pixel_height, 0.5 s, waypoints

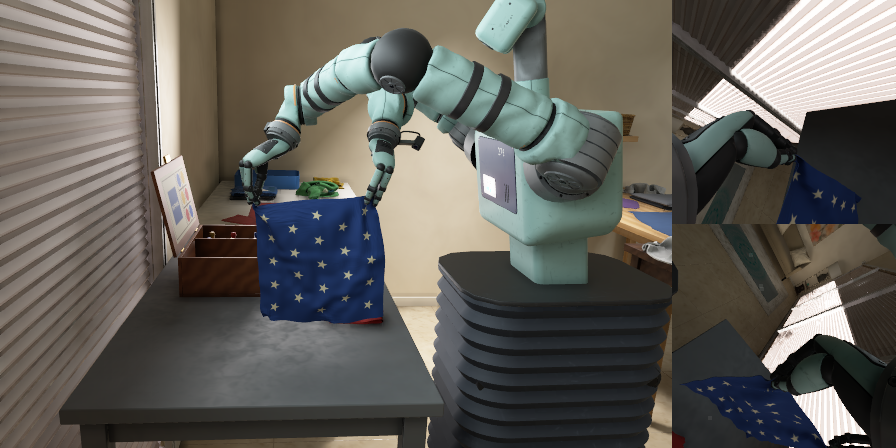R 77 191 984, -26 97 -2, 0 -2 -100, 0, tips 11 34 105, 17 39 104, 2 39 105. L -147 191 965, -7 100 -1, 61 5 79, 0, tips 12 -38 104, 18 -42 105, 4 -37 105. Base. Camera 478, 1 24 97, 100 -3 0

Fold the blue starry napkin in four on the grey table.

R373205276501500498500t504521491i498488494m502493496 L252203277502500497501t503481491i499515493m500506496 B500500500
